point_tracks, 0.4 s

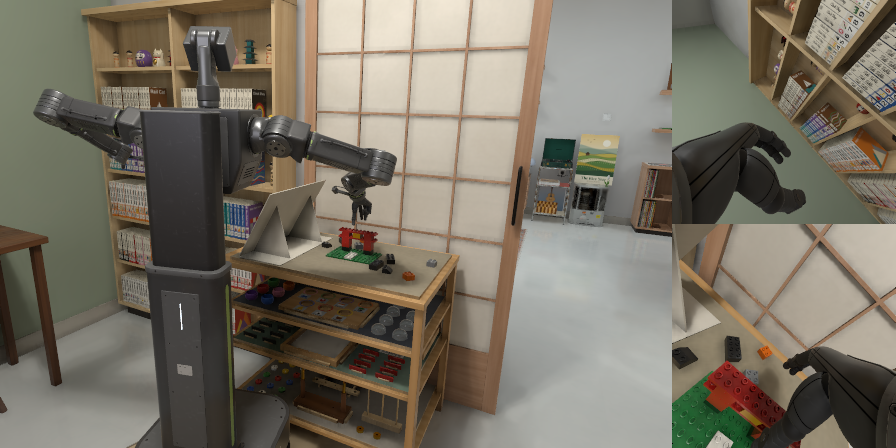R 91 -14 1733, -2 97 26, 44 -22 87, 81, tips 13 -10 103, 20 89 104, 6 90 105, -8 34 56, -18 33 50. L -886 -259 1802, -36 52 78, 32 85 -42, 41, tips 13 -12 104, 20 -66 105, 5 -66 105, -8 -33 55, -18 -33 50. Base. Camera 578, 3 -97 -25
0: (358.9, 189.8, 1.702)
1: (352.6, 222.2, 1.690)
2: (362.6, 216.8, 1.777)
3: (0.013, -0.010, 0.103)
4: (0.020, 0.089, 0.104)
5: (0.006, 0.090, 0.105)
6: (-0.008, 0.034, 0.056)
7: (-0.018, 0.033, 0.050)
10: (120.7, 141.4, 1.709)
11: (122.3, 166.4, 1.789)
12: (120.7, 154.8, 1.815)
13: (0.013, -0.012, 0.104)
14: (0.020, -0.066, 0.105)
15: (0.005, -0.066, 0.105)
16: (-0.008, -0.033, 0.055)
17: (-0.018, -0.033, 0.050)
base: (0.000, 0.000, 0.000)

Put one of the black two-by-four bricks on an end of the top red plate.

0: (363.3, 189.0, 1.690)
1: (357.5, 220.5, 1.694)
2: (366.5, 217.2, 1.748)
3: (0.012, 0.012, 0.104)
4: (0.020, 0.069, 0.105)
5: (0.006, 0.072, 0.105)
6: (-0.008, 0.034, 0.055)
7: (-0.017, 0.033, 0.050)
10: (120.7, 141.4, 1.709)
11: (122.3, 166.5, 1.789)
12: (120.7, 154.8, 1.815)
17: (-0.017, -0.032, 0.050)
